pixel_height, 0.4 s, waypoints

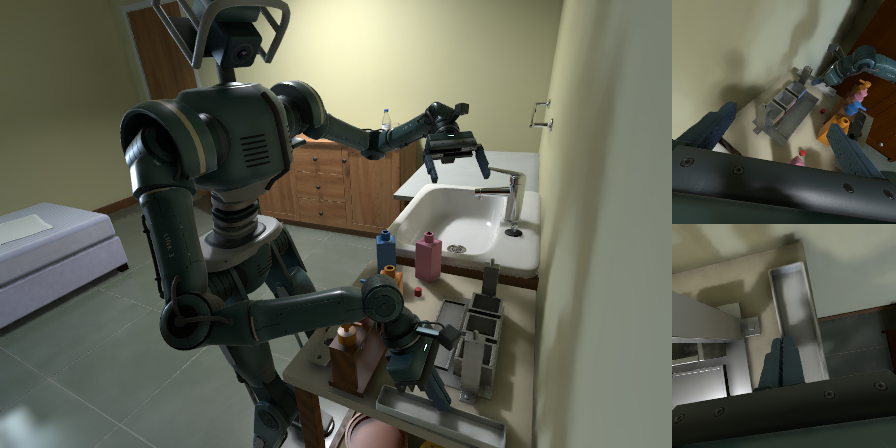R 134 522 407, 43 88 -21, -44 0 -90, 2. L 269 261 791, 3 52 -85, -100 0 -3, 110. Base. Camera 546, -3 42 91, 100 8 0

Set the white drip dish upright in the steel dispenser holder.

R444329154500451499498 B500500500
